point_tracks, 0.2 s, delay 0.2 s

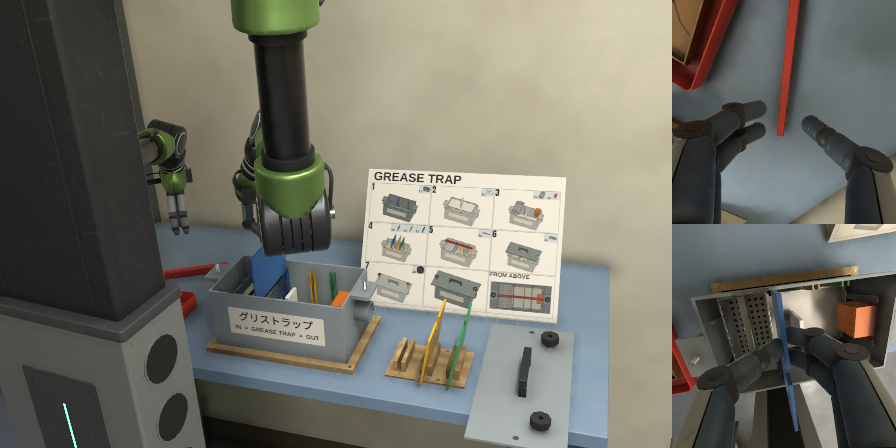R -129 29 1438, 22 87 44, 92 -3 -40, 0, tips 0 -7 144, 12 7 146, -12 8 145. L -369 1 1711, 7 94 34, -18 -32 93, 32, tips 0 25 146, 12 -24 146, -12 -24 147. Base. Camera 831, -6 -91 -42
0: (254.5, 183.6, 1.385)
1: (266.2, 237.5, 1.442)
2: (275.0, 237.3, 1.434)
3: (0.000, -0.007, 0.144)
4: (0.012, 0.007, 0.146)
5: (-0.012, 0.008, 0.145)
10: (172.6, 174.9, 1.670)
11: (180.3, 219.8, 1.735)
12: (179.9, 227.0, 1.686)
13: (0.000, 0.025, 0.146)
14: (0.012, -0.024, 0.146)
15: (-0.012, -0.024, 0.147)
base: (0.000, 0.000, 0.000)

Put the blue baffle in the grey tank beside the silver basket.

0: (258.6, 217.2, 1.415)
1: (269.9, 268.8, 1.471)
2: (278.6, 268.8, 1.463)
3: (0.000, 0.021, 0.126)
4: (0.012, -0.018, 0.131)
5: (-0.012, -0.018, 0.130)
10: (172.6, 174.9, 1.670)
11: (180.3, 219.8, 1.735)
12: (179.9, 226.9, 1.686)
15: (-0.012, -0.024, 0.146)
